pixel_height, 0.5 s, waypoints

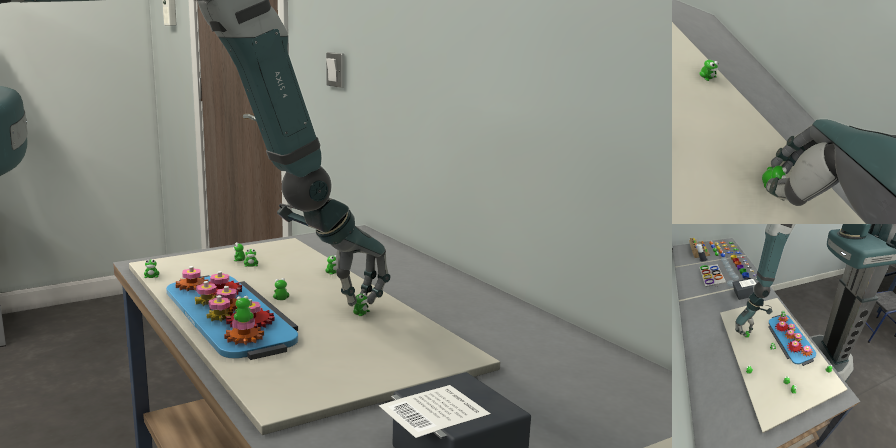R 42 456 1178, 0 100 0, 84 0 54, 15, tips 15 30 124, 24 58 126, 6 61 125. Base. Camera 503, 0 27 96, 100 0 0

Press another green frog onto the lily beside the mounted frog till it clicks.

R331270096500497500486t501511497i499494498m500496498
